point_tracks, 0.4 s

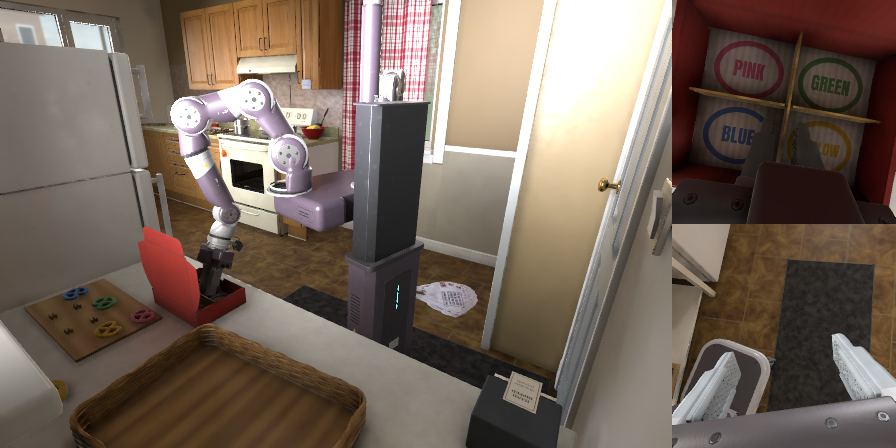R 106 -117 1543, -51 73 46, 31 -34 89, 94. L -366 185 1013, -25 97 0, -81 -21 55, 22. Base. Camera 566, 1 -93 -36
0: (375.0, 174.1, 1.488)
1: (356.1, 199.8, 1.492)
2: (362.7, 192.6, 1.594)
10: (216.8, 247.3, 1.013)
11: (201.9, 286.0, 1.025)
12: (211.0, 290.5, 1.002)
base: (0.000, 0.000, 0.000)

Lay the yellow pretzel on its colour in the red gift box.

0: (375.0, 174.1, 1.488)
1: (356.1, 199.8, 1.493)
2: (362.7, 192.6, 1.594)
10: (216.5, 243.0, 1.008)
11: (201.5, 281.9, 1.020)
12: (210.6, 286.4, 0.997)
